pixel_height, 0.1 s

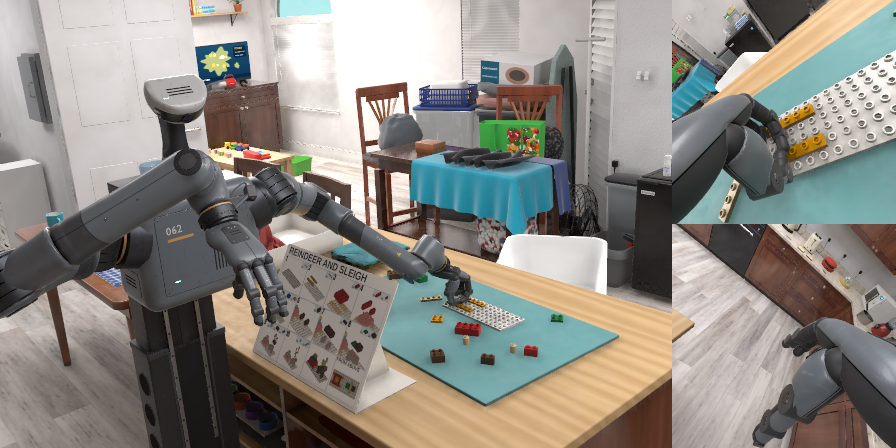R -165 454 1055, 0 100 0, 62 0 -78, 96, tips 17 -13 122, 29 106 123, 6 107 125, -18 107 121. L 286 839 1828, 2 100 1, -71 2 -71, 0, tips 17 -40 105, 24 -50 106, 6 -44 69, -13 -41 61. Base. Camera 862, -2 30 95, 100 8 0

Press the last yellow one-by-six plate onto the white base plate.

R259300408500500501500 L458310000500500502501t501493499i499507498m500500497r500499497 B500500500
